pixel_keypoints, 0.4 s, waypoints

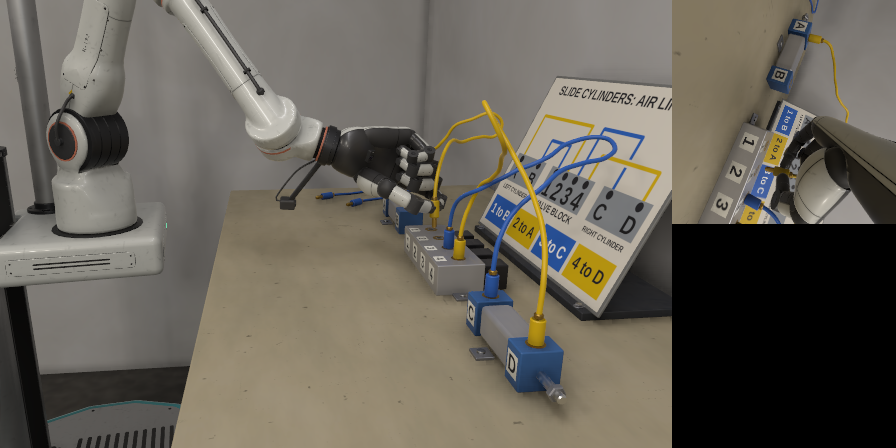R 167 -26 934, 72 53 -44, 61 -20 77, 0, tips 25 51 155, 28 80 157, 9 64 89, -14 62 79, -32 59 72. Base. Camera 332, 0 -96 -28

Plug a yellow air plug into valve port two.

R549424481603484483610479488t503522489i502479488m500500500r500500499l501500500 B500500500
